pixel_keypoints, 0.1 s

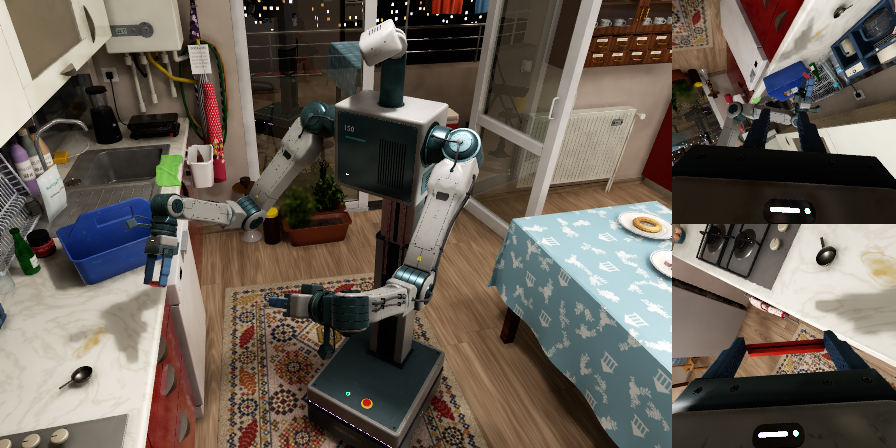R -491 154 1243, -9 98 -17, -66 7 74, 99. L -120 174 1016, -71 4 71, -70 -15 -70, 34. Camera 1012, 0 -84 -54

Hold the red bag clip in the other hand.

R326507475336568474319578466 L456614495414600500434602499
